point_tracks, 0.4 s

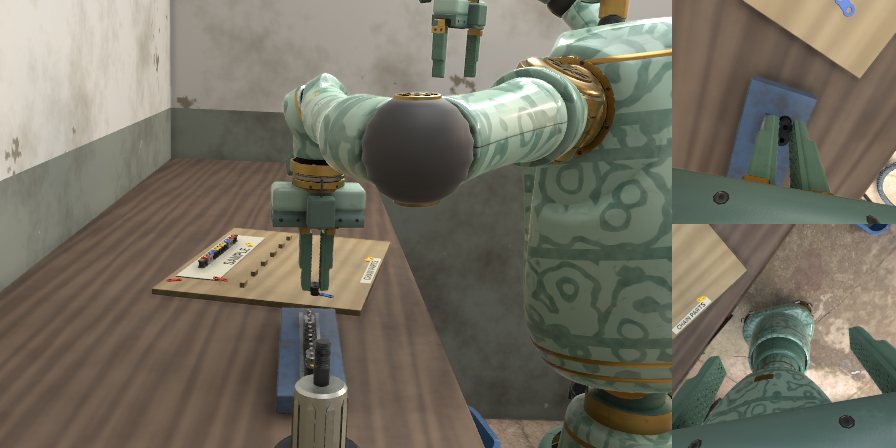R 210 -271 1316, -4 97 23, 59 -16 79, 110. L -26 70 934, -4 97 24, 99 1 14, 11. Camera 1205, 5 -97 -23
0: (459.5, -1.0, 1.289)
1: (436.1, 69.6, 1.265)
2: (470.2, 69.7, 1.368)
10: (317.3, 184.8, 0.905)
11: (326.2, 278.5, 0.936)
12: (301.6, 278.6, 0.932)

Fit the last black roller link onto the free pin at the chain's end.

0: (459.4, -0.9, 1.289)
1: (435.9, 69.6, 1.265)
2: (470.1, 69.7, 1.368)
10: (313.2, 193.8, 0.885)
11: (320.8, 290.0, 0.914)
12: (297.8, 289.4, 0.912)
